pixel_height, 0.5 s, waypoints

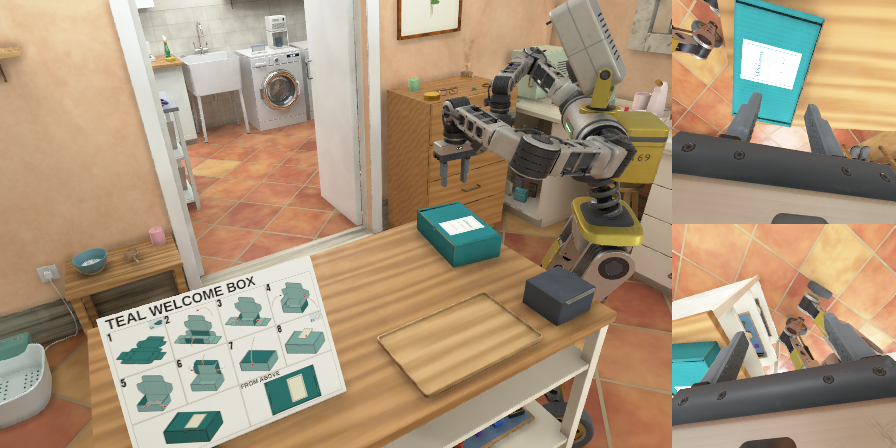R 534 598 1567, 0 100 0, 90 0 43, 90. L 307 567 1220, 3 100 1, -96 3 -28, 52. Base. Camera 800, -3 49 87, 100 6 0

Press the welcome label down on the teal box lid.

R494144201 L453178237500500500500 B500500500
